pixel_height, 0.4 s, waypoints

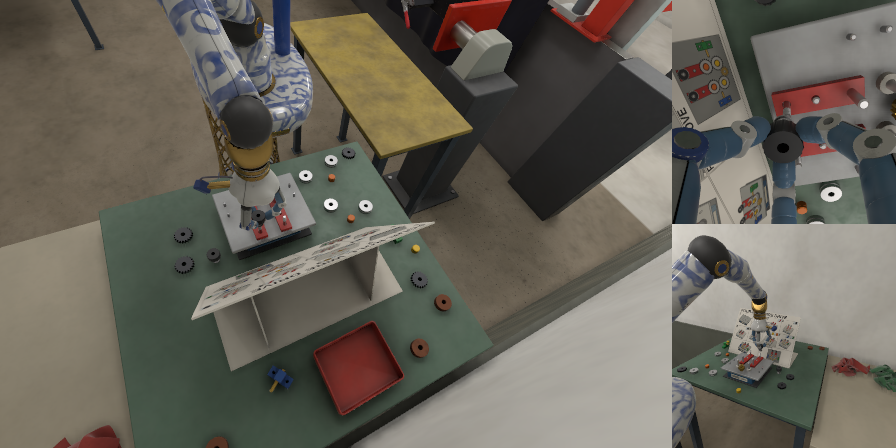R -96 589 365, -2 100 -2, 28 2 96, 24, tips 0 -20 146, 16 9 146, -18 10 146. Base. Camera 725, 10 85 52, 99 -12 0

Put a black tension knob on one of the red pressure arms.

R257215132500500499485t500511495i486492493m514492493 B500500500
